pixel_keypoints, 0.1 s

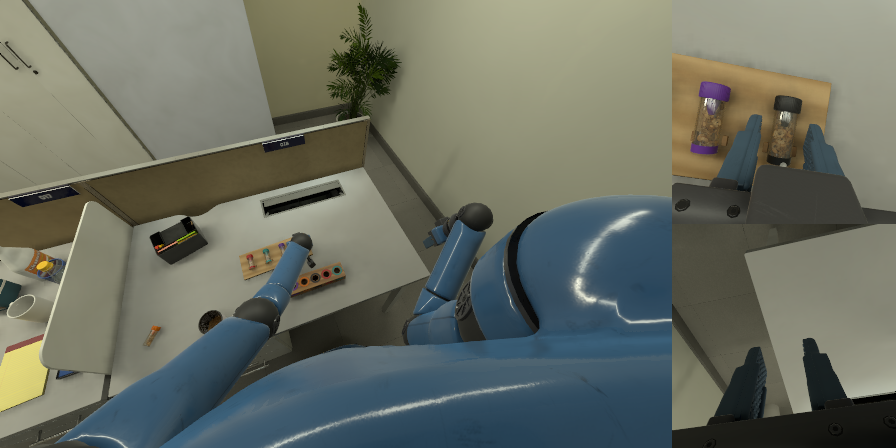R 331 61 793, -9 35 93, -94 28 -19, 36. L -163 90 1010, -20 10 97, 92 -33 22, 42. Base. Camera 922, 0 -56 -83

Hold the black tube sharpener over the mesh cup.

R614508500 L463529510466527508456532511 B500500500
